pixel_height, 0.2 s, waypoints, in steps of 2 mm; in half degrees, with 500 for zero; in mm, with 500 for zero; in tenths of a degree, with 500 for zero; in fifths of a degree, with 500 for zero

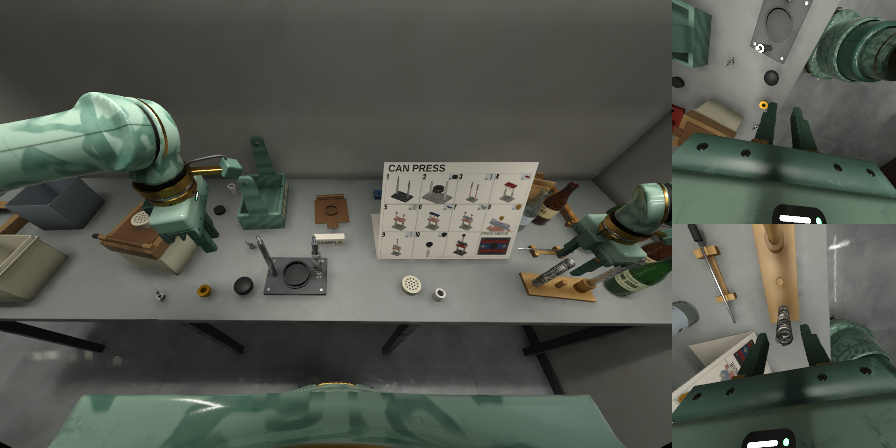R 588 511 284, 0 100 -1, -1 -1 -100, 45. L -232 350 241, 0 100 -1, 23 -1 -97, 21. Base. Head 0 52. Camera 1431, 0 78 62, 100 0 0

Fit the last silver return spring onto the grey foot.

R570260461500500500500 L210238540501500500500 B500500501 E502501
